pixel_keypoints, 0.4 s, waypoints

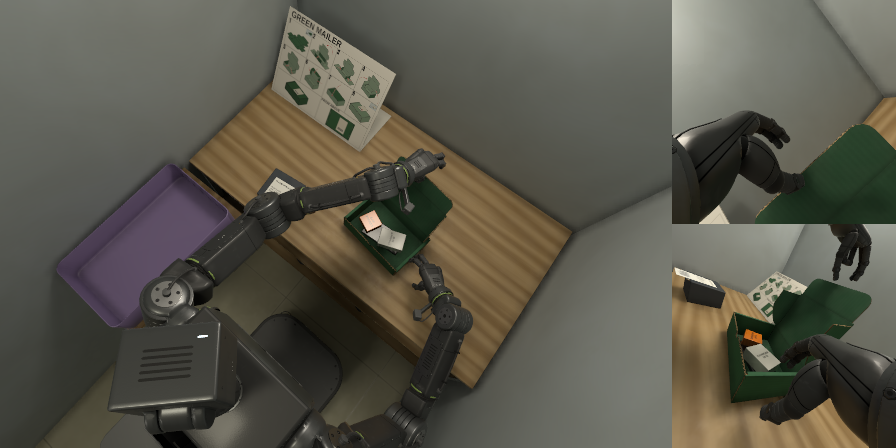R 227 142 1105, -27 3 96, -4 -100 1, 60, tips 12 3 105, 20 75 106, 5 76 105, -8 34 55, -18 33 51. L 247 -137 994, 38 3 92, -73 62 28, 44, tips 12 -11 105, 20 -67 105, 5 -67 105, -9 -34 55, -18 -33 50. Base. Camera 1223, 1 -32 -95

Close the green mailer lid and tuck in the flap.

R592578536572593532571549532t500499500i501500500m500500499r500500499l500500500 L578425535578444530595425533t500497500i500503500m500503500r500500500l500500499 B500500500
